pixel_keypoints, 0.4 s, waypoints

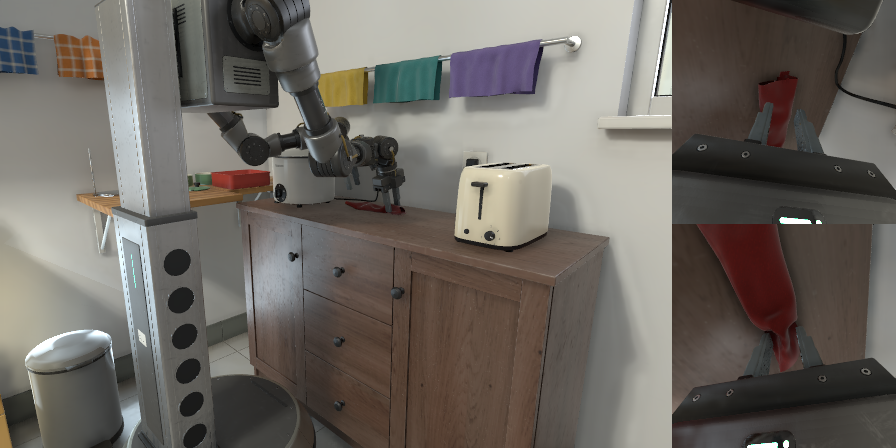R 196 -61 1375, 20 90 39, 74 -40 54, 34. L 63 -147 1465, 26 86 43, 72 -47 51, 31. Base. Camera 1080, -1 -97 -23

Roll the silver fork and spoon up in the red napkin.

R549413491548467489561458493 B500500500
